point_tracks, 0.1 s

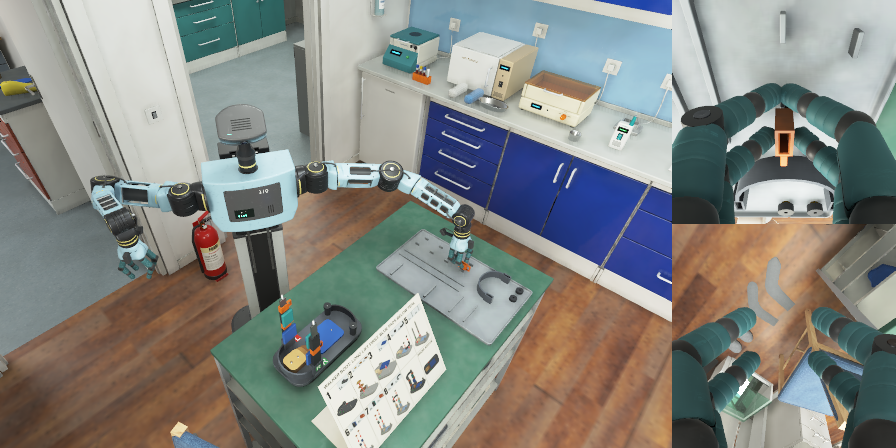R -638 155 1444, 1 74 67, 100 -1 0, 37, tips 19 -27 132, 19 27 131, -19 27 131, -19 -27 131. L 485 148 1723, 11 80 59, 70 -48 53, 0, tips 18 4 131, 19 -8 131, -19 -13 131, -19 13 131. Base. Camera 1314, -1 -74 -67
0: (129.5, 244.2, 1.364)
1: (132.4, 270.2, 1.444)
2: (149.8, 270.0, 1.445)
3: (0.019, -0.027, 0.132)
4: (0.019, 0.027, 0.131)
5: (-0.019, 0.027, 0.131)
6: (-0.019, -0.027, 0.131)
10: (460.5, 236.8, 1.652)
11: (460.0, 259.3, 1.729)
12: (457.2, 262.0, 1.718)
13: (0.018, 0.004, 0.131)
14: (0.019, -0.008, 0.131)
15: (-0.019, -0.013, 0.131)
16: (-0.019, 0.013, 0.131)
base: (0.000, 0.000, 0.000)

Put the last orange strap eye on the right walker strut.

0: (129.4, 244.1, 1.364)
1: (132.4, 270.1, 1.444)
2: (149.8, 269.9, 1.445)
10: (461.6, 232.5, 1.638)
11: (461.0, 255.4, 1.714)
12: (458.1, 258.1, 1.703)
13: (0.018, 0.001, 0.130)
14: (0.019, -0.003, 0.129)
15: (-0.019, -0.007, 0.129)
16: (-0.019, 0.007, 0.129)
